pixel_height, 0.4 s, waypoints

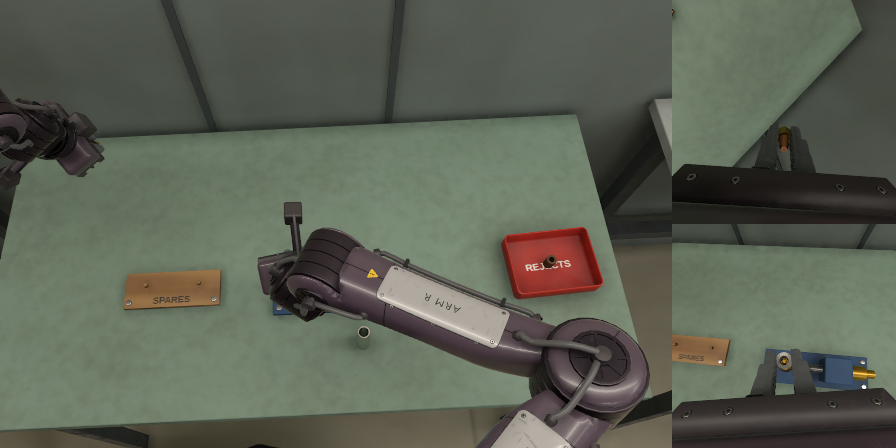R -81 855 352, -12 83 55, 98 0 22, 16. L -431 824 543, -1 88 47, -63 -37 69, 13. Base. Camera 1052, -2 90 43, 100 2 0

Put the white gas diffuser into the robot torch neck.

R296257187501500500497 L091144228499499500487 B500500500
